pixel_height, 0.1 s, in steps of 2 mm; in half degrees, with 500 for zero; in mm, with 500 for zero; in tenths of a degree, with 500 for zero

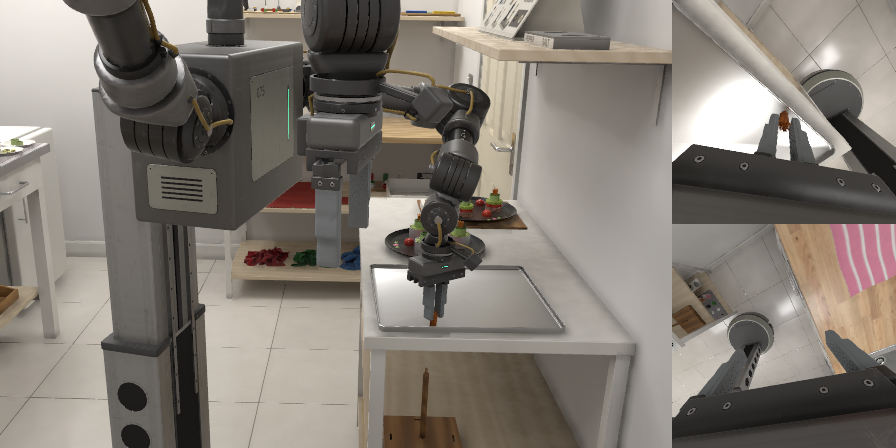R 12 219 657, 0 100 0, -25 0 -97, 110. L 207 602 1309, 0 100 0, -86 0 -52, 16. Base. Camera 1521, 0 30 95, 100 -2 0

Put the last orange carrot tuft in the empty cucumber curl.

R344232651 L433306464500500500496 B500500500
